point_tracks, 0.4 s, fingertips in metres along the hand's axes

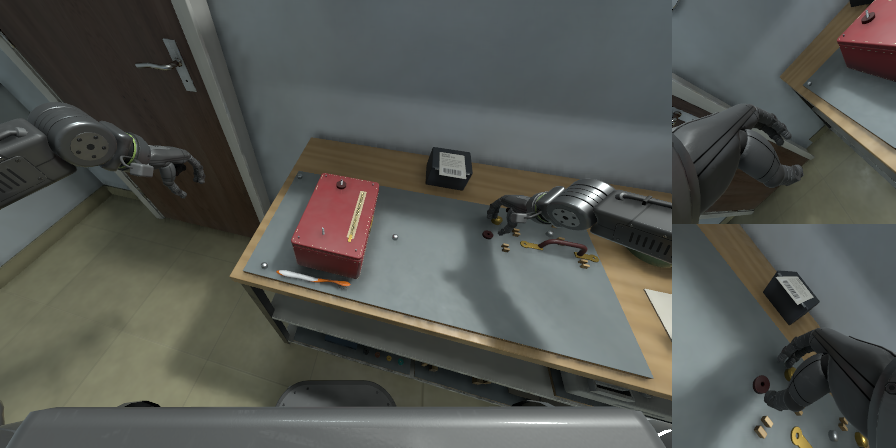R 411 -2 616, 0 61 79, 1 -79 61, 40, tips 12 13 104, 20 66 106, 5 66 105, -8 34 55, -18 33 50. L -320 -84 531, 0 62 79, -35 74 -58, 36, tips 13 -15 104, 20 -63 106, 5 -63 105, -8 -34 55, -18 -32 50. Base. Head 0 52. Camera 1311, 0 -61 -79
0: (525.6, 188.1, 0.521)
1: (501.2, 231.9, 0.598)
2: (491.7, 213.3, 0.635)
3 thumb: (0.012, 0.013, 0.104)
4 index: (0.020, 0.066, 0.106)
5 middle: (0.005, 0.066, 0.105)
6 ring: (-0.008, 0.034, 0.055)
7 little: (-0.018, 0.033, 0.050)
10: (157.6, 135.4, 0.436)
11: (180.2, 193.2, 0.515)
12: (197.9, 176.6, 0.547)
13 thumb: (0.013, -0.015, 0.104)
14 index: (0.020, -0.063, 0.106)
15 middle: (0.005, -0.063, 0.105)
16 ring: (-0.008, -0.034, 0.055)
17 little: (-0.018, -0.032, 0.050)
base: (0.000, 0.000, 0.000)
head: (-0.001, 0.907)

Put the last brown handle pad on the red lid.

0: (514.7, 201.2, 0.554)
1: (492.9, 241.3, 0.630)
2: (484.3, 223.1, 0.667)
3 thumb: (0.013, 0.013, 0.104)
6 ring: (-0.009, 0.034, 0.055)
7 little: (-0.017, 0.034, 0.050)
10: (157.8, 135.4, 0.437)
11: (180.3, 193.2, 0.515)
12: (198.1, 176.5, 0.547)
16 ring: (-0.008, -0.034, 0.056)
17 little: (-0.017, -0.032, 0.049)
